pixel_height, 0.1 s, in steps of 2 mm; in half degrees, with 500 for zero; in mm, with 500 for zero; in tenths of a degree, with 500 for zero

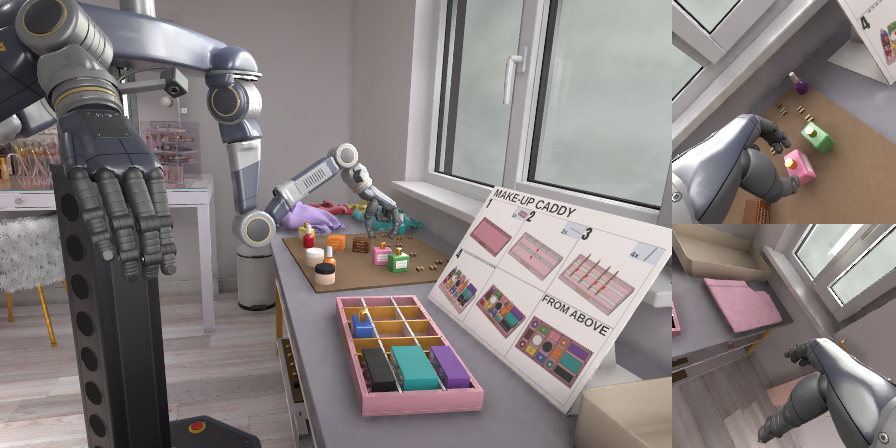R -196 131 411, 0 100 0, 68 0 -73, 96, tips 15 -12 123, 21 106 124, 4 106 125, -13 107 122, -28 104 102. L 132 304 1143, -1 100 -1, -99 -1 -13, 40, tips 15 -19 124, 24 -74 126, 6 -74 126, -10 -40 66, -21 -39 60. Base. Camera 1143, 1 24 97, 100 -2 0

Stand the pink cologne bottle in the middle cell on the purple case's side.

R137248506500500500500 L382234417501500500501t500499500i500500500m500500500r500500500l500500500 B500500500
